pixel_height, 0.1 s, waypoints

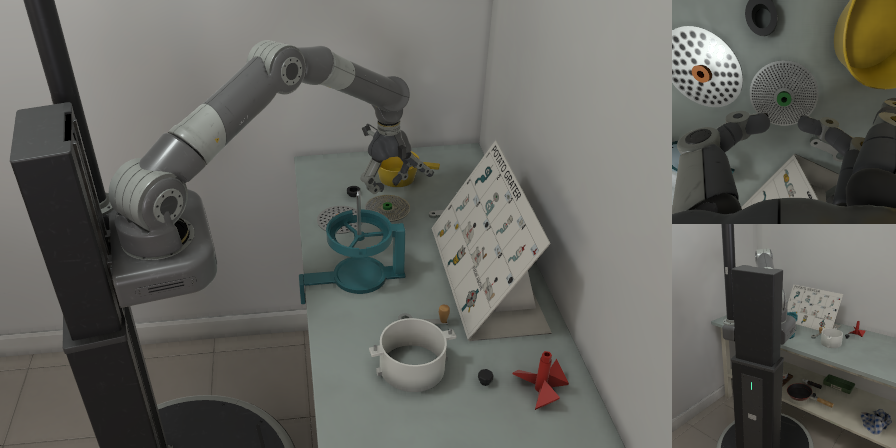R 107 1136 1699, 0 100 0, 82 0 57, 34, tips 0 -30 158, 30 124 158, 0 28 160, -30 124 158. Base. Camera 1212, -2 60 80, 100 3 0

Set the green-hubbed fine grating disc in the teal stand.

R387187069501499499501t500500500i500501499m500500500r500501499 B501500500
